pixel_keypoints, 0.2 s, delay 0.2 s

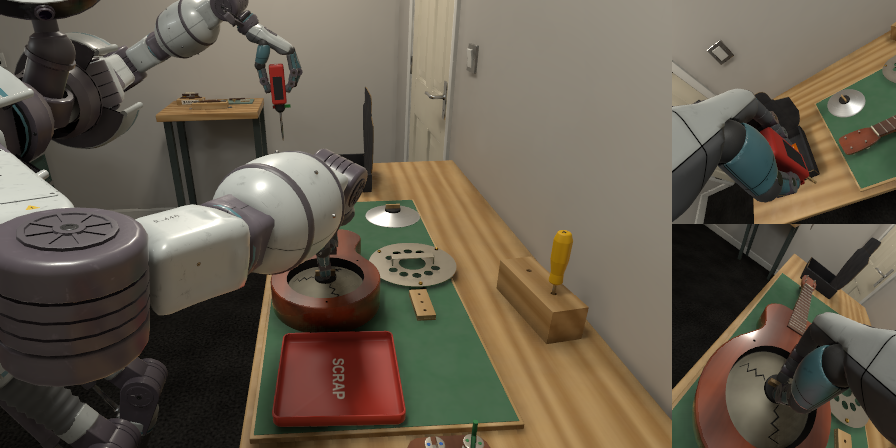R -22 83 970, 3 90 43, -3 -43 90, 0, tips 21 44 153, 24 68 156, 9 54 93. L -162 -394 1394, 2 91 42, -99 8 -11, 36, tips 22 -26 153, 30 -82 155, 6 -83 154. Base. Camera 585, -2 -90 -43

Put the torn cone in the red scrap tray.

R486466490488554490488546490t501513496i502489495m500500493 L440225499436293500450292499t502473493i500517495m501510496 B500500500
